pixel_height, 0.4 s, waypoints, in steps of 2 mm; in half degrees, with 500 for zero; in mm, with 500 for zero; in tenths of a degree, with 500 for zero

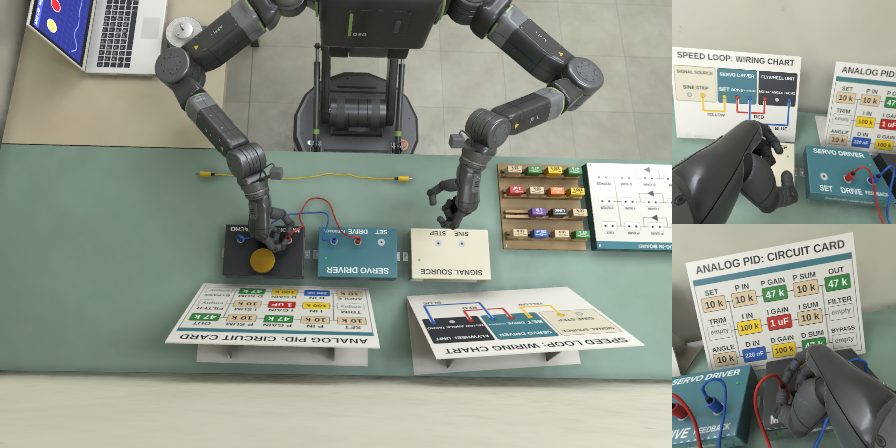R -83 1172 270, 64 71 -30, -39 -3 -92, 2, tips 18 34 107, 19 57 108, 7 45 63, -10 43 56, -22 42 51. L 255 1070 313, -60 77 -23, -35 0 94, 14, tips 17 -26 107, 17 -68 108, 6 -43 74, -10 -40 66, -22 -39 60. Base. Camera 2066, 3 97 26, 100 -3 0

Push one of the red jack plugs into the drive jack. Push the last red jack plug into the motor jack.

R288240437501500500498t502521486i504480486m500501499r500500500l500500500 L432212498500500500500t500500500i500500500m500500500r500500500l500500500 B500500500
